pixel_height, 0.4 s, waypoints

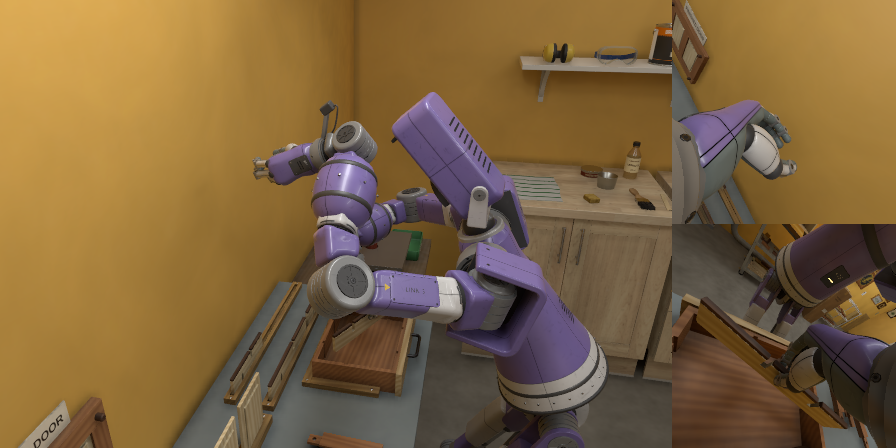R 81 881 1302, -11 98 -14, 81 1 -59, 3, tips 17 39 125, 22 58 123, 5 57 124, -10 40 66. L -149 382 1152, -48 21 85, 78 -35 53, 28, tips 15 -25 125, 24 -68 125, 7 -68 125, -10 -40 66. Base. Camera 1005, -1 42 91, 100 1 0

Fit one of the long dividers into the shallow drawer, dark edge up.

R379315120503452503497t501523490i499492497m500490495r500500500 L268158623t500500500i500500500m500500500r500500499
